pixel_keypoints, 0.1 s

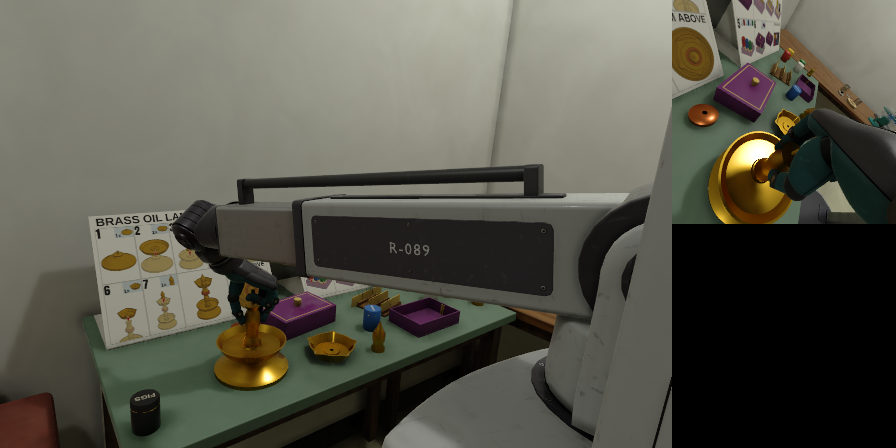R -167 184 829, -7 97 24, 81 -8 58, 25, tips 15 25 122, 24 64 123, 6 65 123, -8 29 64, -17 31 57. Base. Camera 493, 6 -97 -22

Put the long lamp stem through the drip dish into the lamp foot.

R418551500409635513425634487t503514496i499492498m500492497r500500499l501500501 B500500500
